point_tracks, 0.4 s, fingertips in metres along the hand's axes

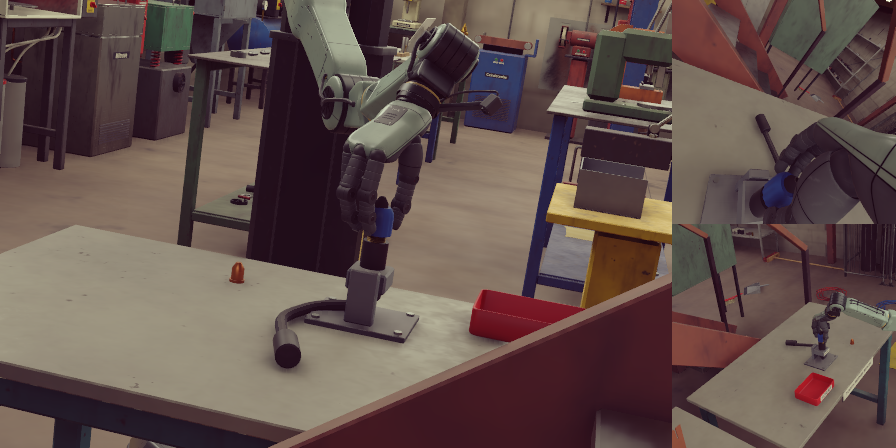R 60 -7 1516, -12 97 21, -70 6 -71, 43, tips 19 25 149, 31 87 150, 8 88 150, -14 48 79. Camera 458, 13 -97 -21
0: (389.9, 132.0, 1.491)
1: (393.6, 216.4, 1.538)
2: (362.6, 219.1, 1.494)
3 thumb: (0.019, 0.025, 0.149)
4 index: (0.031, 0.087, 0.150)
5 middle: (0.008, 0.088, 0.150)
6 ring: (-0.014, 0.048, 0.079)

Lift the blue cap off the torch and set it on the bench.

0: (391.5, 132.0, 1.490)
1: (396.8, 218.5, 1.526)
2: (360.1, 216.5, 1.505)
3 thumb: (0.019, 0.030, 0.149)
4 index: (0.030, 0.082, 0.150)
5 middle: (0.008, 0.082, 0.150)
